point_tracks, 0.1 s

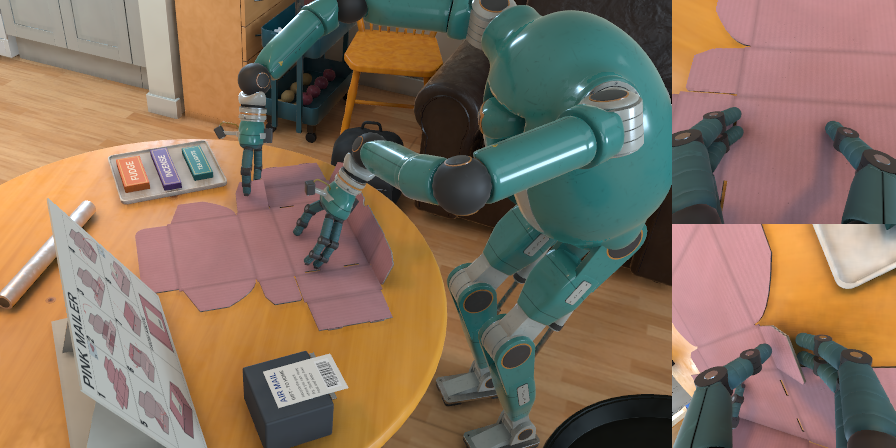R -193 -81 1650, -7 98 17, 5 -16 99, 26, tips 0 -22 145, 12 21 146, -12 22 147. L -60 41 1515, -55 78 31, -31 -54 78, 93, tips 0 56 145, 12 -54 146, -12 -54 146. Base. Camera 970, 4 -80 -60
0: (250.6, 132.0, 1.629)
1: (246.0, 187.6, 1.627)
2: (249.4, 185.2, 1.672)
3: (0.000, -0.022, 0.145)
4: (0.012, 0.021, 0.146)
5: (-0.012, 0.022, 0.147)
10: (337.7, 196.7, 1.478)
11: (297.9, 228.2, 1.560)
12: (313.6, 259.1, 1.471)
13: (0.000, 0.056, 0.145)
14: (0.012, -0.054, 0.146)
15: (-0.012, -0.054, 0.146)
base: (0.000, 0.000, 0.000)

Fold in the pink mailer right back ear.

0: (249.9, 134.0, 1.625)
1: (246.0, 189.8, 1.624)
2: (249.3, 186.9, 1.670)
3: (0.000, -0.023, 0.145)
10: (337.1, 203.7, 1.486)
11: (298.0, 234.4, 1.573)
12: (315.1, 267.6, 1.476)
13: (0.000, 0.063, 0.144)
15: (-0.012, -0.058, 0.147)
